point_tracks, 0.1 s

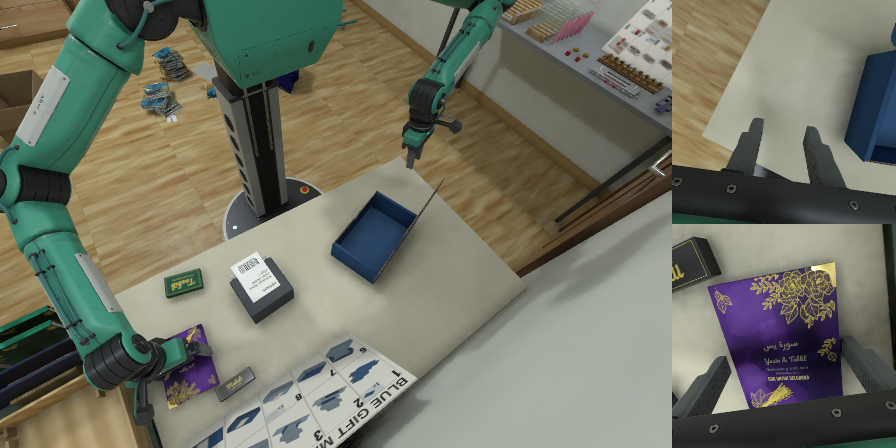R -351 322 695, 7 45 89, -89 44 -15, 110. L 238 -196 927, 5 60 80, -58 67 -46, 40. Base. Camera 1613, 9 -51 -86
0: (150.0, 360.9, 0.588)
1: (208.9, 349.0, 0.705)
2: (154.5, 377.6, 0.685)
10: (419.6, 125.4, 0.831)
11: (408.2, 164.6, 0.913)
12: (417.2, 153.4, 0.941)
base: (0.000, 0.000, 0.000)

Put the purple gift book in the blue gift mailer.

0: (159.3, 357.7, 0.597)
1: (213.2, 348.6, 0.717)
2: (157.4, 376.7, 0.689)
10: (419.7, 125.7, 0.831)
11: (408.3, 164.8, 0.914)
12: (417.3, 153.6, 0.941)
